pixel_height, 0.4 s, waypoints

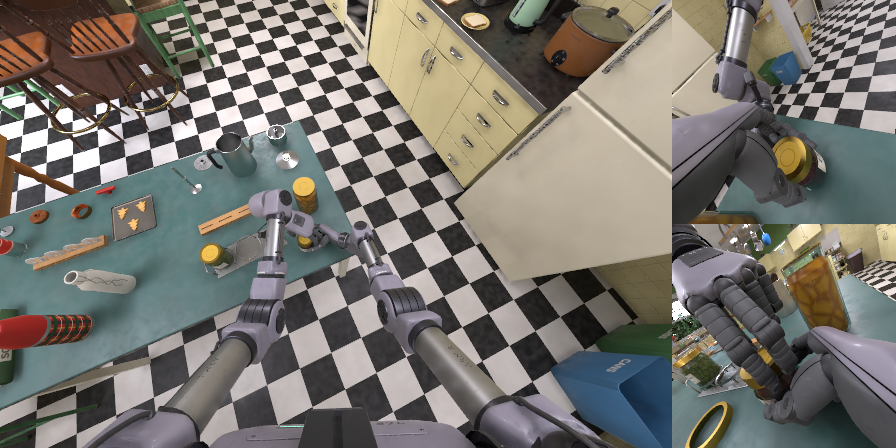R -114 845 258, -86 39 -33, -36 0 93, 59, tips 15 9 125, 24 83 125, 5 84 125, -12 43 55, -28 40 51. L -117 796 258, -1 100 0, -97 -1 24, 73, tips 14 -3 124, 25 -91 125, 5 -91 125, -11 -40 64, -27 -38 57. Base. Camera 888, 0 93 37, 100 0 0

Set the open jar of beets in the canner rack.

R306241043500500500485t504547486i498475495m500477495r500499501l500500500 L304237092501423500496t501498500i500502500m500503500r500500502l500501502 B500500500
